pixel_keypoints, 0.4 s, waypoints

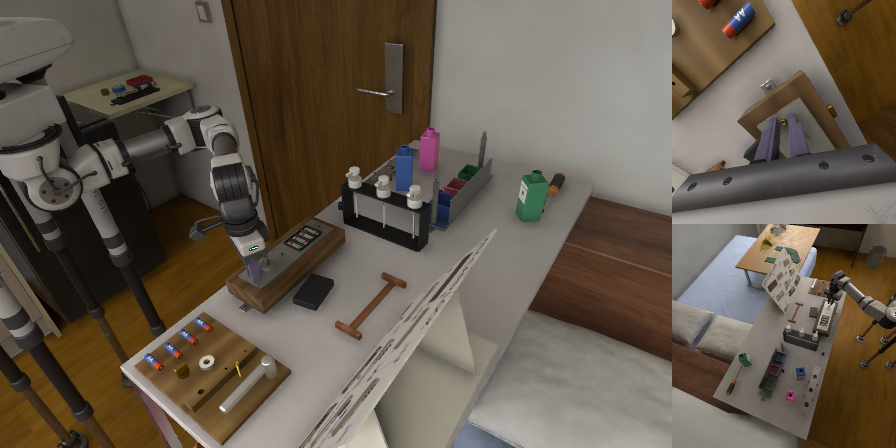R -175 104 929, 7 80 59, -49 -49 72, 13. Base. Camera 679, -7 -81 -59

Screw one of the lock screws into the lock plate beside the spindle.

R406504500425571510410571489 B500500500
